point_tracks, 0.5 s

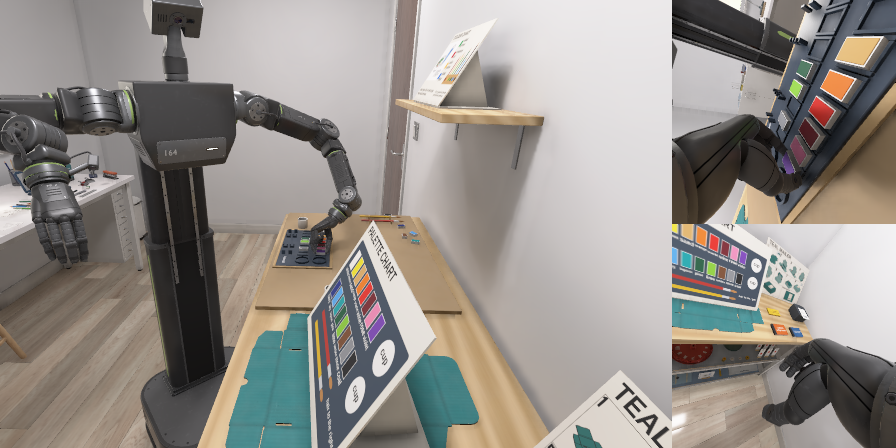R -449 44 648, -3 93 36, 66 29 -70, 47, tips 13 9 104, 18 69 105, 3 69 105, -11 69 102, -23 71 92. L -53 89 1254, -2 99 -14, 100 2 2, 16, tips 12 -18 105, 12 -56 105, 6 -37 54, -9 -36 48, -18 -34 44. Base. Camera 563, 3 -93 -36
0: (59.5, 181.2, 0.605)
1: (72.5, 242.4, 0.672)
2: (79.2, 255.4, 0.625)
3: (0.013, 0.009, 0.104)
4: (0.018, 0.069, 0.105)
5: (0.003, 0.069, 0.105)
6: (-0.011, 0.069, 0.102)
7: (-0.023, 0.071, 0.092)
10: (320.1, 214.2, 1.271)
11: (324.5, 249.7, 1.255)
12: (313.7, 249.4, 1.254)
13: (0.012, -0.018, 0.105)
14: (0.012, -0.056, 0.105)
15: (0.006, -0.037, 0.054)
16: (-0.009, -0.036, 0.048)
17: (-0.018, -0.034, 0.044)
base: (0.000, 0.000, 0.000)

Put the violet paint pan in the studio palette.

0: (59.2, 181.2, 0.605)
1: (72.3, 242.4, 0.672)
2: (79.0, 255.3, 0.625)
3: (0.012, 0.010, 0.104)
6: (-0.010, 0.069, 0.102)
7: (-0.023, 0.070, 0.091)
10: (320.6, 214.3, 1.271)
11: (325.6, 249.9, 1.255)
12: (313.5, 249.6, 1.254)
13: (0.012, -0.014, 0.105)
14: (0.013, -0.058, 0.105)
15: (0.006, -0.037, 0.055)
16: (-0.008, -0.036, 0.049)
17: (-0.018, -0.034, 0.045)
